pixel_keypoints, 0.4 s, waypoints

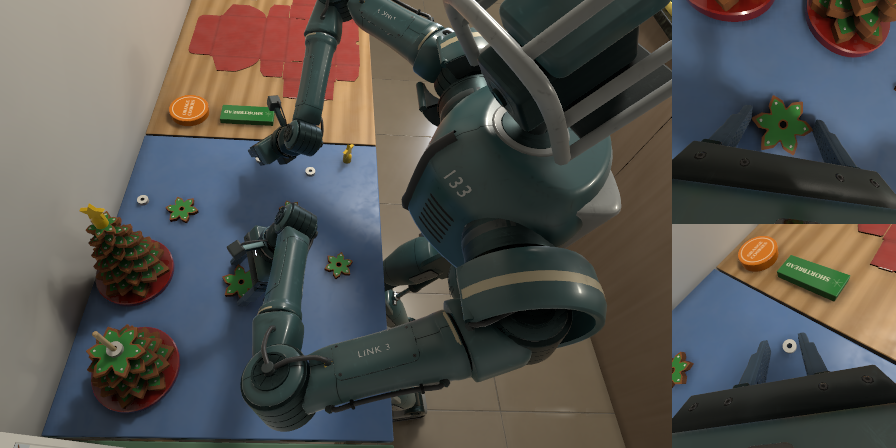R -178 -183 1027, -54 -6 84, 71 -57 42, 40. L -196 116 882, -60 55 58, -26 -82 51, 85. Base. Camera 829, 6 -55 -84

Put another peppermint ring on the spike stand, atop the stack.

R447377500 L434536495401552493407612499 B500500500
